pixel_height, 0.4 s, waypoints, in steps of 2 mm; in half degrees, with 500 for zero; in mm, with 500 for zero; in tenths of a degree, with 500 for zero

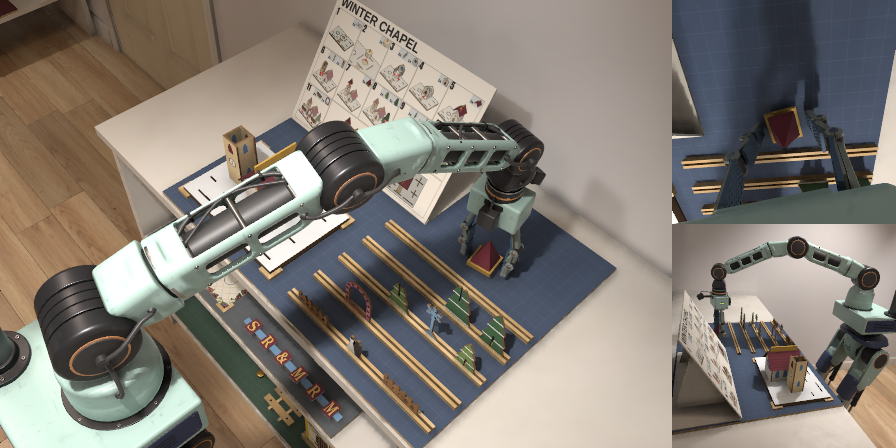R 280 1054 797, 0 100 0, 79 -1 -62, 72. Base. Camera 1914, 0 77 64, 100 0 0

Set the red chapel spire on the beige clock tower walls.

R485255429500500500467 B500500500
